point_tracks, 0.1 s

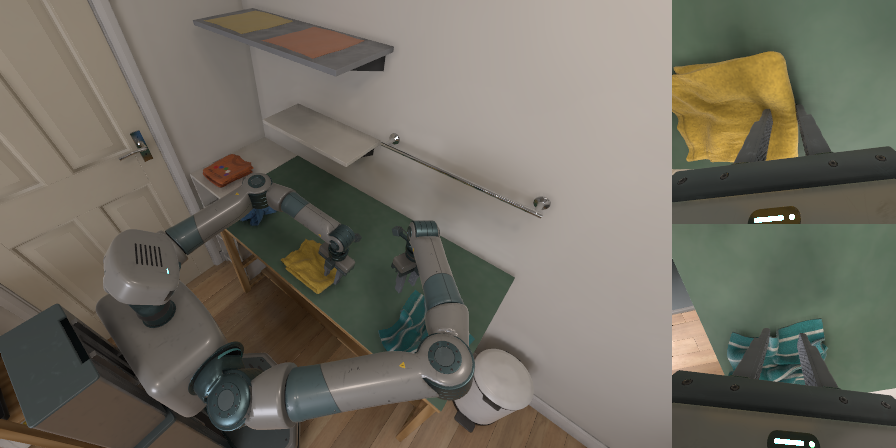R 231 202 994, -2 68 73, 88 -34 33, 45. L -16 203 1149, -12 61 78, 74 58 -34, 39. Base. Camera 995, 2 -68 -73
0: (411.7, 262.7, 0.907)
1: (396.5, 287.8, 0.984)
2: (412.1, 279.9, 1.005)
10: (334.8, 259.7, 1.055)
11: (336.6, 280.6, 1.139)
12: (325.4, 270.9, 1.159)
base: (0.000, 0.000, 0.000)

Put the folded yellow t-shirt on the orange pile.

0: (411.7, 262.6, 0.907)
1: (396.5, 287.7, 0.984)
2: (412.1, 279.8, 1.005)
10: (335.6, 260.6, 1.055)
11: (335.4, 280.0, 1.143)
12: (325.6, 271.1, 1.158)
